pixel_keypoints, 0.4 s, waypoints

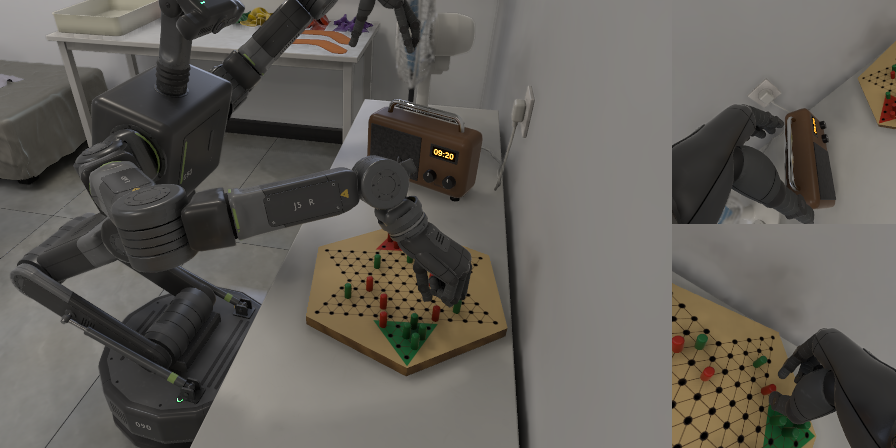R 161 114 810, 0 82 57, 94 20 -27, 9, tips 15 30 124, 15 64 126, 6 44 75, -10 40 66, -21 39 59. L 92 -360 1032, 0 82 57, -96 -17 24, 96, tips 15 12 123, 21 -106 124, 4 -106 125, -13 -107 122, -28 -104 102. Base. Camera 625, 0 -82 -57

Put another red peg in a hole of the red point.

R609528511589614511610622509t500500500i500500500m500500500r500500500l500500500 L548138500 B500500500
